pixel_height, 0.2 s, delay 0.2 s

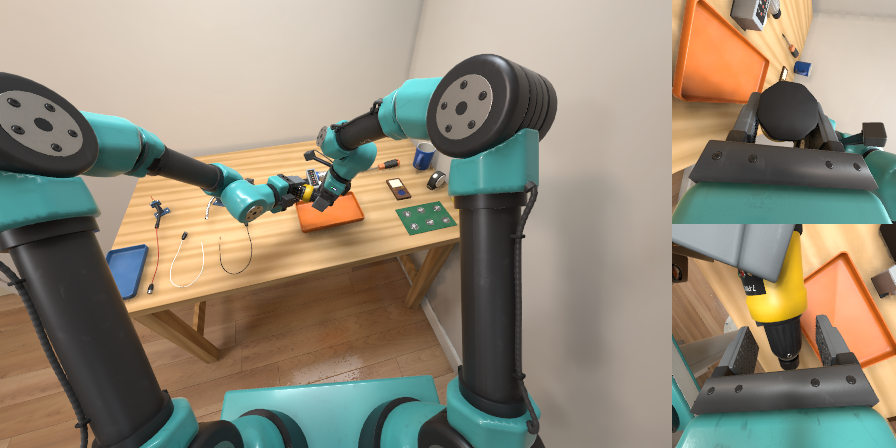R -45 537 571, -54 84 -2, 13 10 99, 72. L -123 514 585, 54 41 73, 35 -90 24, 52. Camera 698, 0 76 65, 100 0 0

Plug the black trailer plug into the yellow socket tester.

R337185210500500500500 L296188184498501497490
